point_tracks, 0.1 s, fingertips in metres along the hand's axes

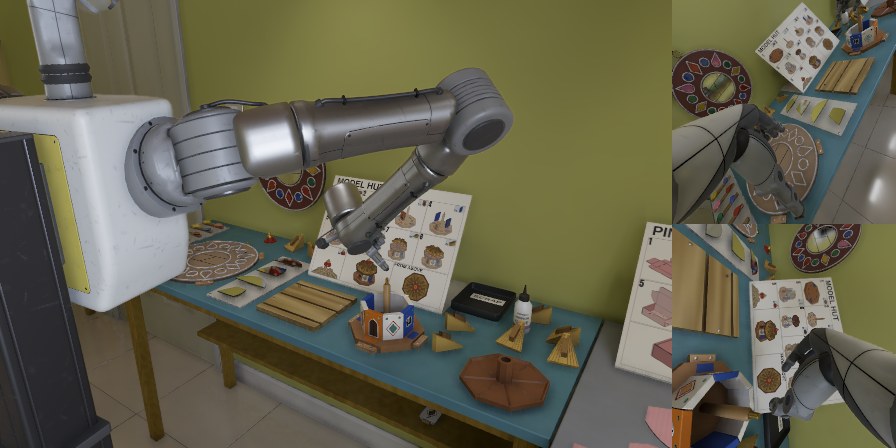R 104 86 1191, 56 75 36, -13 -35 93, 28, tips 13 20 134, 16 82 136, 7 47 80, -11 43 71. L -498 -25 1400, 3 94 33, -91 16 -39, 104, tips 9 10 133, 25 -112 135, 6 -113 135, -11 -113 131. Base. Camera 650, -3 -94 -33
0: (351.2, 221.3, 1.148)
1: (381.0, 263.5, 1.169)
2: (376.8, 255.0, 1.213)
3 thumb: (0.013, 0.020, 0.134)
4 index: (0.016, 0.082, 0.136)
5 middle: (0.007, 0.047, 0.080)
6 ring: (-0.011, 0.043, 0.071)
10: (150.1, 172.1, 1.361)
11: (133.0, 217.6, 1.376)
12: (179.3, 210.7, 1.424)
13 thumb: (0.009, 0.010, 0.133)
14 index: (0.025, -0.112, 0.135)
15 middle: (0.006, -0.113, 0.135)
16 ring: (-0.011, -0.113, 0.131)
base: (0.000, 0.000, 0.000)

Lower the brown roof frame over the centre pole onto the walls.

0: (364.8, 214.6, 1.125)
1: (391.3, 261.3, 1.137)
2: (389.8, 252.5, 1.183)
3 thumb: (0.014, 0.020, 0.134)
4 index: (0.016, 0.081, 0.136)
5 middle: (0.006, 0.047, 0.079)
6 ring: (-0.011, 0.044, 0.070)
10: (150.2, 172.1, 1.361)
11: (133.0, 217.6, 1.376)
12: (179.4, 210.7, 1.424)
